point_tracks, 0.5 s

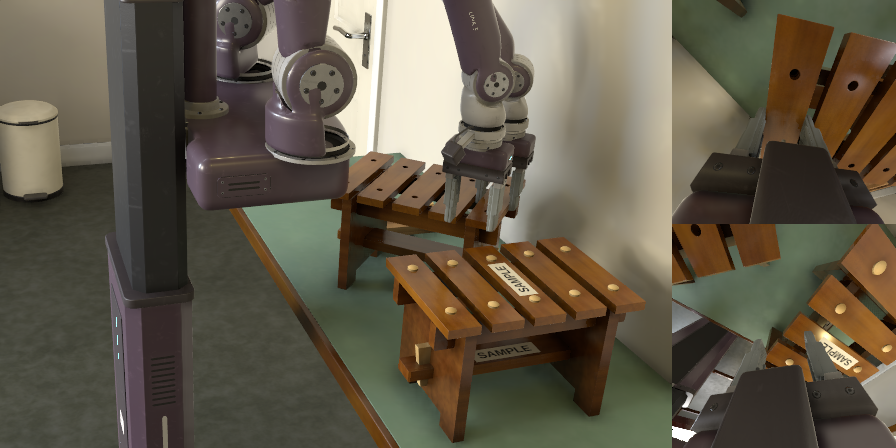R 210 -11 1454, -5 90 43, 91 22 -36, 56. L 286 -45 1656, -5 90 43, -91 -22 35, 49. Base. Camera 842, 5 -91 -42
0: (479.1, 143.3, 1.403)
1: (447.0, 210.6, 1.468)
2: (494.1, 221.1, 1.440)
10: (505.0, 133.7, 1.604)
11: (477.5, 193.6, 1.668)
12: (515.4, 201.7, 1.644)
base: (0.000, 0.000, 0.000)

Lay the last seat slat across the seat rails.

0: (478.9, 143.3, 1.403)
1: (446.8, 210.5, 1.468)
2: (494.0, 221.1, 1.440)
10: (504.4, 136.7, 1.606)
11: (472.8, 195.4, 1.672)
12: (518.9, 205.4, 1.643)
